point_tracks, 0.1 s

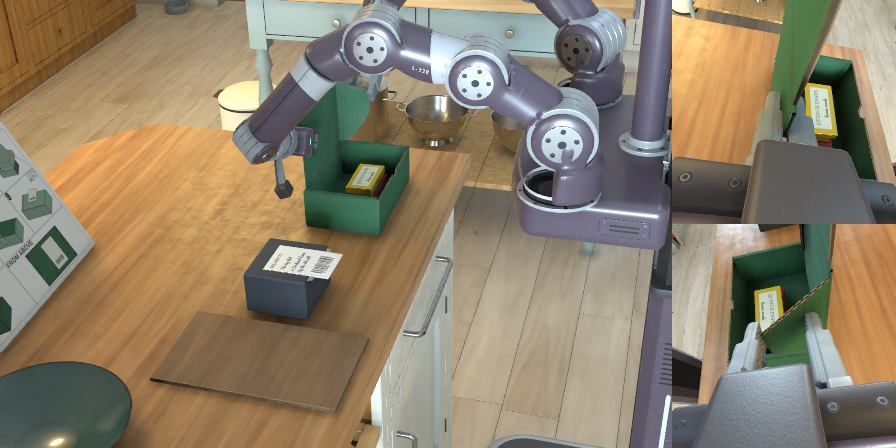R 48 -264 2004, -21 87 -44, -95 -8 30, 39. L -51 -156 1861, 35 -8 93, 93 12 -34, 8. Base. Camera 983, -5 -86 -51
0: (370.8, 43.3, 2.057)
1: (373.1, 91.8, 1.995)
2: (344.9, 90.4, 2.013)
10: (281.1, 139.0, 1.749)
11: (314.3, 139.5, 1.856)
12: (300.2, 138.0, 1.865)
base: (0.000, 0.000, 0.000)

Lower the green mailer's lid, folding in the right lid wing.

0: (365.4, 49.1, 2.033)
1: (367.8, 98.2, 1.972)
2: (340.7, 97.0, 1.988)
10: (283.0, 137.9, 1.752)
11: (312.8, 138.1, 1.861)
12: (302.6, 137.2, 1.868)
